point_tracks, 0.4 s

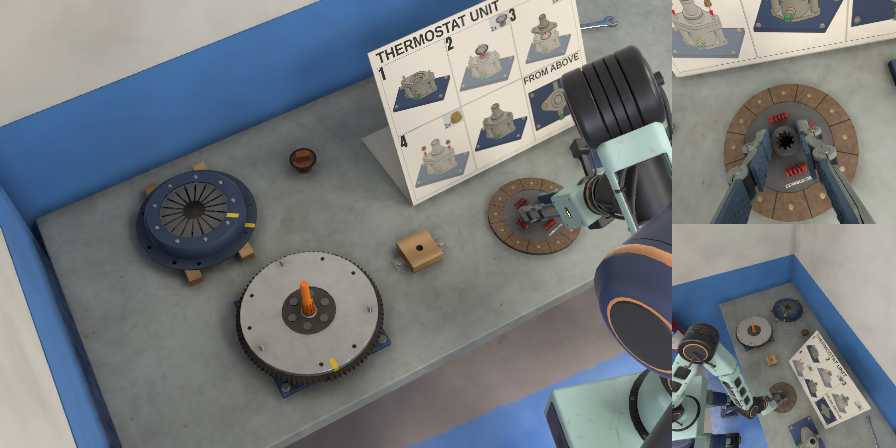R 361 -32 1478, -30 7 95, 81 -51 29, 33. Base. Camera 1254, -6 -57 -82
0: (577.1, 198.3, 1.364)
1: (527.1, 212.9, 1.470)
2: (549.2, 197.6, 1.486)
base: (0.000, 0.000, 0.000)

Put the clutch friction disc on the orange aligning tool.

0: (577.8, 197.0, 1.362)
1: (530.4, 210.1, 1.470)
2: (547.0, 198.5, 1.482)
